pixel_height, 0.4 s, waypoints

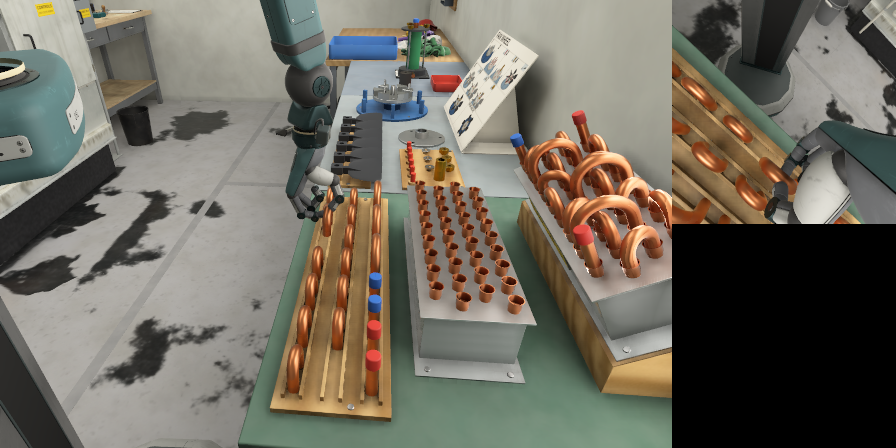R -12 408 682, 60 80 -6, -80 60 7, 1, tips 18 34 106, 19 57 108, 6 44 65. Base. Camera 468, 0 53 85, 100 1 0

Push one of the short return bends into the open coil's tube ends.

R382173132500500500499t502518490i503482488m500501498 B500500500
